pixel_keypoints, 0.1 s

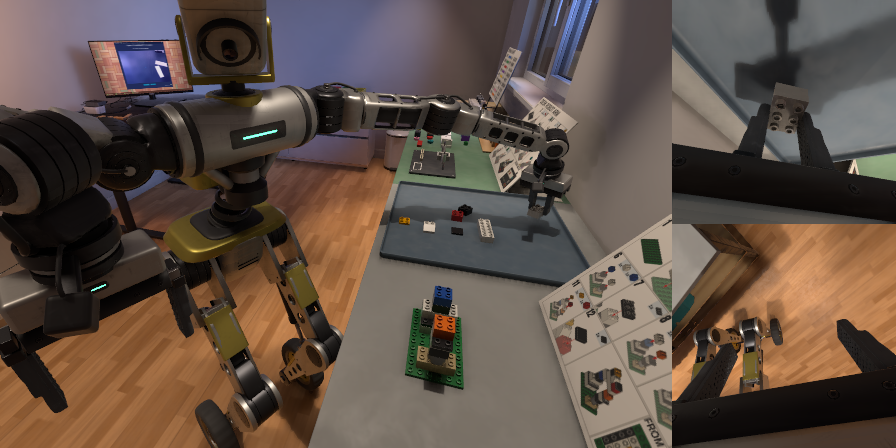R -214 135 345, -1 86 51, -70 36 -61, 110. L 587 -47 975, 22 73 65, -61 -41 68, 31. Base. Camera 520, 1 -86 -51

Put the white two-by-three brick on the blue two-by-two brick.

R247556500 L708423499694470496708478503 B500500500
